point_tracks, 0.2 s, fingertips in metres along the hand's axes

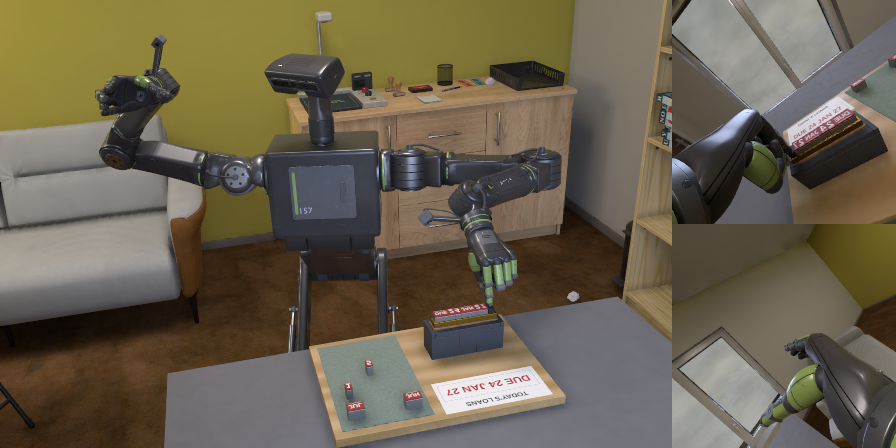R -389 -254 1302, 49 35 -80, -86 5 -51, 96, tips 15 -12 123, 21 106 124, 4 106 125, -13 107 122, -28 104 102. L 303 148 1314, 11 99 7, -16 -5 99, 0, tips 21 -44 80, 17 -49 125, 6 -43 74, -10 -40 66, -22 -38 60. Base. Camera 820, -6 -91 -42
0: (121.8, 82.0, 1.398)
1: (165.4, 94.7, 1.332)
2: (105.4, 91.7, 1.273)
3 thumb: (0.015, -0.012, 0.123)
4 index: (0.021, 0.106, 0.124)
5 middle: (0.004, 0.106, 0.125)
6 ring: (-0.013, 0.107, 0.122)
7 little: (-0.028, 0.104, 0.102)
10: (482.2, 237.8, 1.306)
11: (486.2, 297.1, 1.324)
12: (490.1, 298.7, 1.304)
13 thumb: (0.021, -0.044, 0.080)
14 index: (0.017, -0.049, 0.125)
15 middle: (0.006, -0.043, 0.074)
16 ring: (-0.010, -0.040, 0.066)
17 little: (-0.022, -0.038, 0.060)
base: (0.000, 0.000, 0.000)

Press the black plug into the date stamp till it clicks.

0: (122.0, 82.0, 1.396)
1: (165.8, 95.0, 1.330)
2: (105.7, 92.1, 1.271)
10: (483.8, 248.0, 1.312)
11: (487.6, 306.3, 1.334)
12: (491.6, 308.3, 1.315)
13 thumb: (0.022, -0.044, 0.081)
14 index: (0.017, -0.048, 0.125)
16 ring: (-0.009, -0.040, 0.066)
